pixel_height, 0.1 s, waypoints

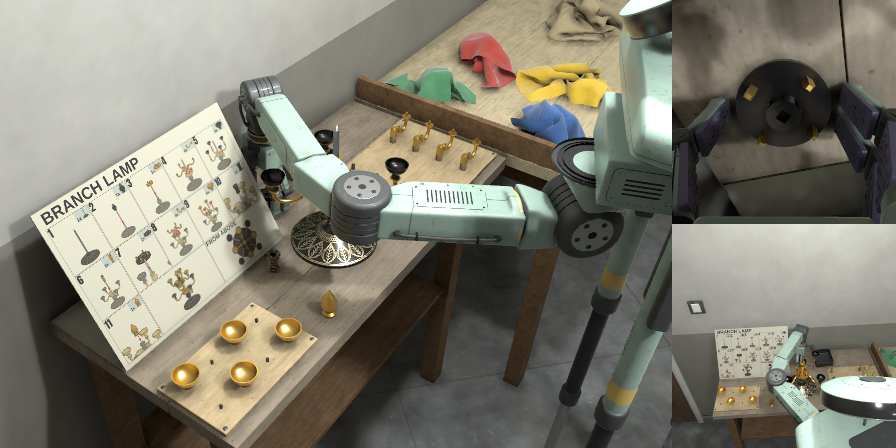R -131 975 1252, -1 100 0, 64 1 -77, 88. Base. Camera 981, 1 64 77, 100 -2 0

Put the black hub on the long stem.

R265195007501500499476 B500500500
